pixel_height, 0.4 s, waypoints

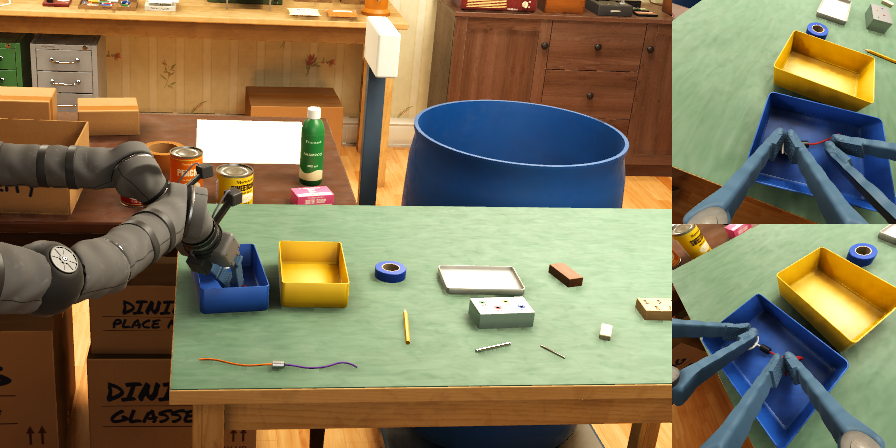R -137 815 1624, 26 77 58, 91 0 -42, 0. L -164 814 1700, 61 77 20, 31 0 -95, 0. Camera 846, 2 39 92, 100 -6 0

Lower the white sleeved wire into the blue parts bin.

R231282029500500500500 L220263030499500501501
